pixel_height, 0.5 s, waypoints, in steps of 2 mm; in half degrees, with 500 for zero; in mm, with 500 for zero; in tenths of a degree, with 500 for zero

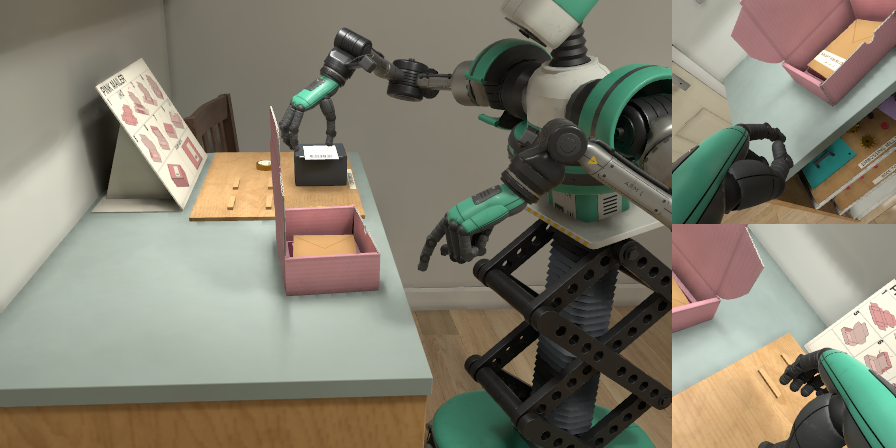R -48 358 1389, 1 100 0, -89 1 -45, 65, tips 15 7 124, 21 87 125, 4 87 125, -12 88 122, -27 90 109. L 190 408 864, 0 100 -1, 100 0 -4, 0, tips 32 -78 95, 29 -110 121, 6 -40 64, -10 -38 58, -22 -38 55. Base. Camera 1347, 0 36 93, 100 -1 0

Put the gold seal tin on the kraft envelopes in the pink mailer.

R274124491500468500501t500500500i500500500m500500500r499500500l500500500 L467270469t500501500i500499500m500499500r500500500l501500501 B500500500
